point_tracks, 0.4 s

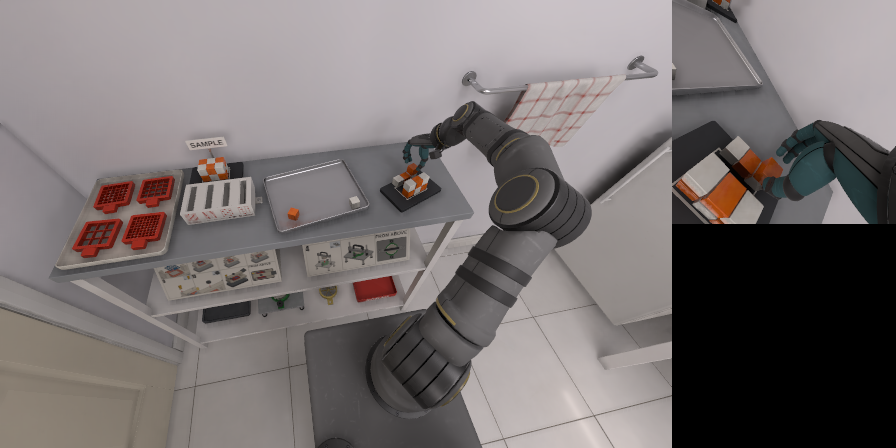R 229 -180 783, 0 60 80, -57 -66 49, 30, tips 13 17 105, 18 60 105, 3 61 105. Base. Camera 595, 0 -59 -81
0: (423.0, 126.3, 0.686)
1: (418.5, 167.1, 0.770)
2: (406.4, 157.8, 0.795)
3: (0.013, 0.017, 0.105)
4: (0.018, 0.060, 0.105)
5: (0.003, 0.061, 0.105)
base: (0.000, 0.000, 0.000)

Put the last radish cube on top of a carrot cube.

0: (408.2, 116.5, 0.669)
1: (402.5, 159.7, 0.752)
2: (396.5, 148.7, 0.780)
3: (0.013, 0.018, 0.105)
5: (0.003, 0.060, 0.105)
